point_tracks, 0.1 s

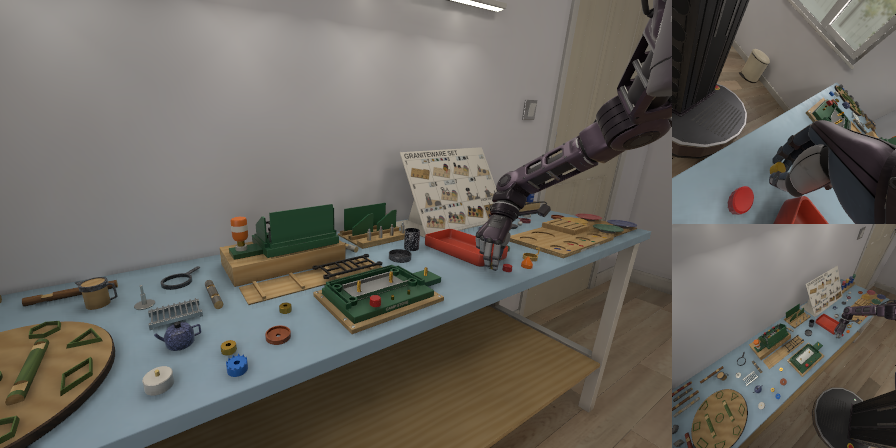R 389 97 796, 1 96 29, -72 21 -66, 8, tips 12 29 105, 20 50 106, 5 49 106, -8 34 48, -18 34 43. Base. Camera 355, -1 -96 -29
0: (500.4, 215.5, 0.761)
1: (495.5, 261.0, 0.806)
2: (491.0, 264.3, 0.787)
3: (0.012, 0.029, 0.105)
4: (0.020, 0.050, 0.106)
5: (0.005, 0.049, 0.106)
6: (-0.008, 0.034, 0.048)
7: (-0.018, 0.034, 0.043)
base: (0.000, 0.000, 0.000)

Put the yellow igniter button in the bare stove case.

0: (501.3, 201.2, 0.749)
1: (495.7, 248.6, 0.791)
2: (492.4, 250.7, 0.778)
3: (0.014, 0.039, 0.102)
4: (0.019, 0.044, 0.104)
5: (0.005, 0.044, 0.104)
6: (-0.008, 0.035, 0.048)
7: (-0.018, 0.035, 0.043)
